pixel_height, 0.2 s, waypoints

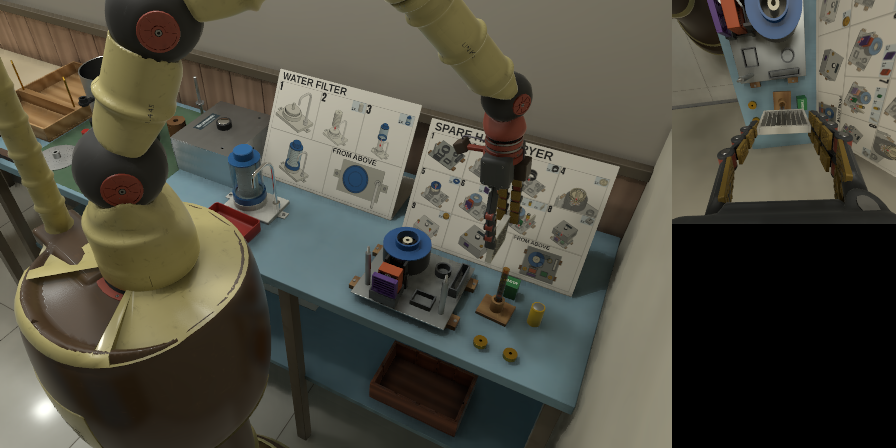R 305 738 807, 12 99 -7, 56 -1 83, 79. Base. Camera 969, -1 67 74, 100 2 0

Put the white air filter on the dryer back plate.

R478223218501495501490 B500500500
